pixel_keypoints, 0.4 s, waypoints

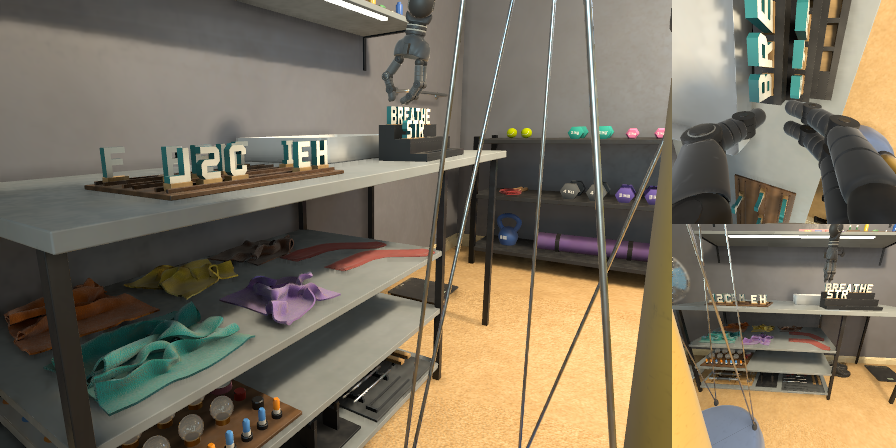R 207 -393 1377, -15 93 35, 83 31 -47, 24, tips 0 -36 176, 15 11 178, -15 10 178. Base. Camera 906, -2 -98 -21

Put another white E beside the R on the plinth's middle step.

R542244415530309416541311417t500500500i500500500m500500500 B500500500
